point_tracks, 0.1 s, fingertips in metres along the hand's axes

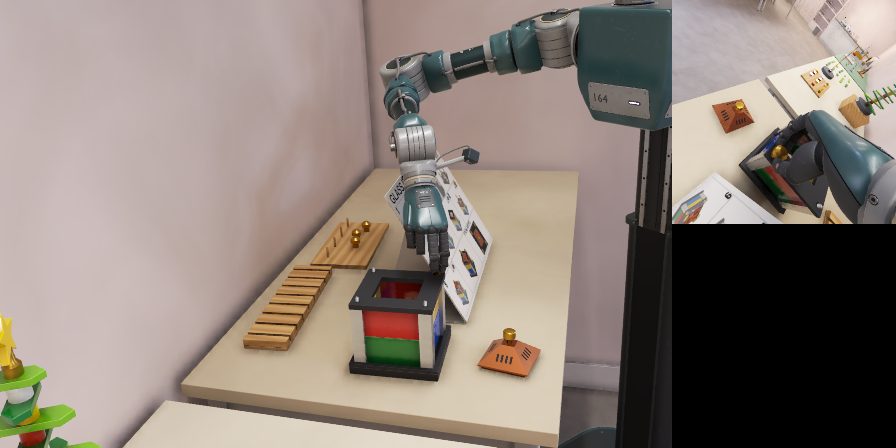R 183 70 1297, 9 93 36, 3 36 -93, 17, tips 15 31 124, 23 63 125, 6 62 125, -10 43 56, -22 41 51. Base. Camera 714, -9 -93 -36
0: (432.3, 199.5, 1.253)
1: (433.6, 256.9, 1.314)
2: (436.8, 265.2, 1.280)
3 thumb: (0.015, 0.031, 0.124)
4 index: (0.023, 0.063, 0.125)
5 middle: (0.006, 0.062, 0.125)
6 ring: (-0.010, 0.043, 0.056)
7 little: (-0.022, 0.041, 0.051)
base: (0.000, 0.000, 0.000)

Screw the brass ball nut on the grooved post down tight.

0: (433.5, 199.7, 1.253)
1: (437.4, 258.8, 1.306)
2: (434.9, 263.8, 1.287)
3 thumb: (0.018, 0.051, 0.118)
4 index: (0.022, 0.052, 0.122)
5 middle: (0.005, 0.053, 0.121)
7 little: (-0.021, 0.040, 0.052)
